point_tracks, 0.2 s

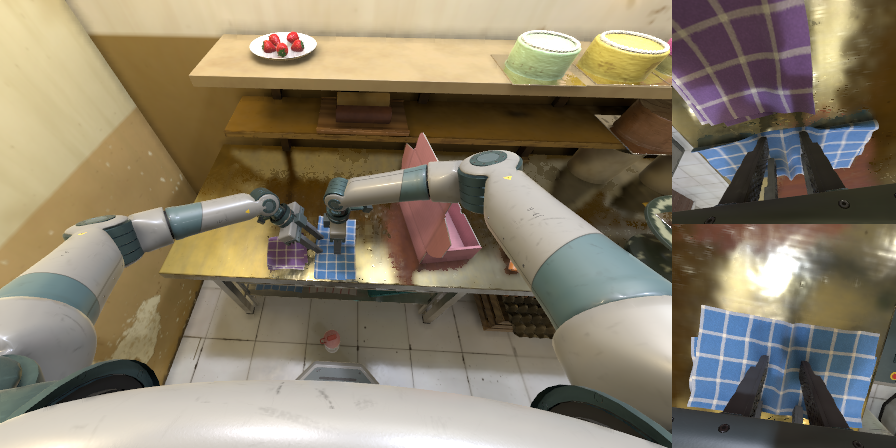R 6 72 866, -1 58 81, -3 81 -58, 44. L -60 68 864, 55 50 67, 3 -82 58, 44. Base. Head 3 54. Camera 761, 0 -58 -81
0: (337.2, 223.7, 0.769)
1: (336.9, 235.9, 0.885)
2: (336.4, 251.5, 0.848)
10: (295.4, 225.6, 0.783)
11: (318.6, 234.7, 0.882)
12: (317.2, 250.5, 0.845)
base: (0.000, 0.000, 0.000)
head: (0.050, 0.948)

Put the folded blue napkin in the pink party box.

0: (337.7, 224.2, 0.769)
1: (337.3, 236.8, 0.884)
2: (336.9, 251.0, 0.850)
10: (296.2, 226.0, 0.785)
11: (318.9, 236.4, 0.882)
12: (317.8, 249.7, 0.851)
